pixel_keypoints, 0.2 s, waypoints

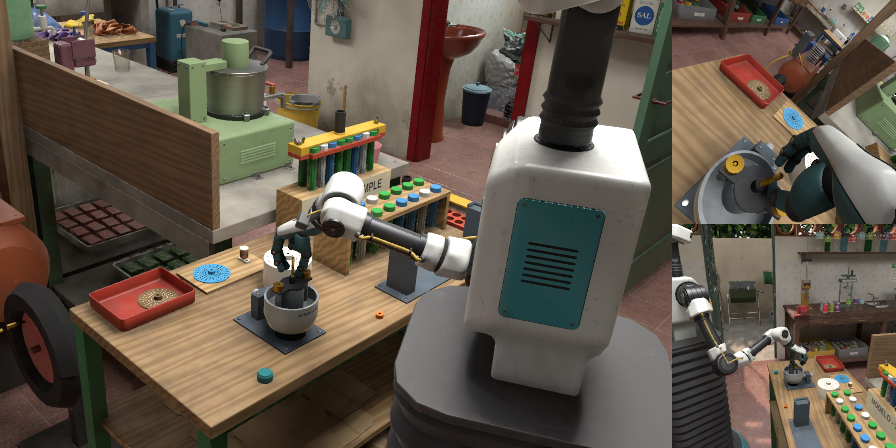R -92 93 1498, -7 90 44, -81 -30 50, 24, tips 17 30 124, 23 69 125, 6 68 125, -10 40 66, -21 39 60. Base. Camera 881, 6 -90 -43

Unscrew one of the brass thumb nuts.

R469489500477573499458560501t498493501m500500500r500500500l500500500 B500500500
